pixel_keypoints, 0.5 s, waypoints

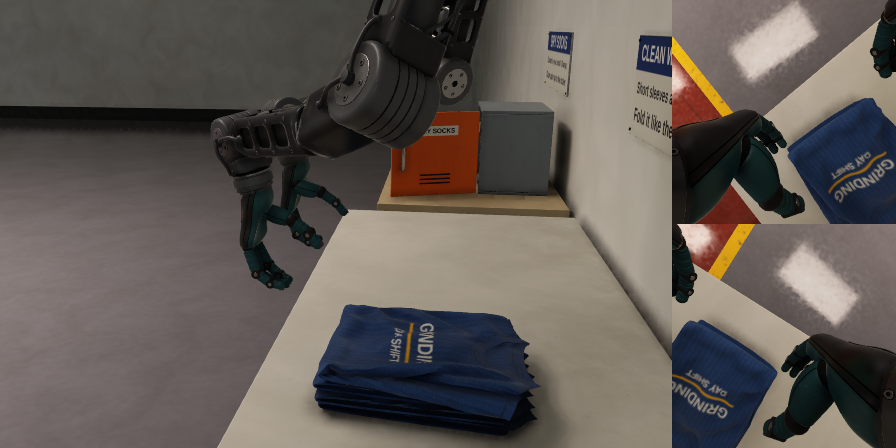R -16 4 1309, 77 64 1, -60 71 35, 69, tips 15 5 124, 21 89 125, 4 89 125, -13 89 122. L -59 59 1120, 76 65 1, 61 -71 -35, 70, tips 15 -5 124, 21 -89 125, 4 -89 125, -13 -89 122. Base. Camera 1419, 0 -96 -27

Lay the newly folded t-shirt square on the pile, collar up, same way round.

R443436498507468496475525500t500490500i500509500m500511500r500511500 L407475498482513496444579500t500510500i500490500m500489500r500491500 B500500500
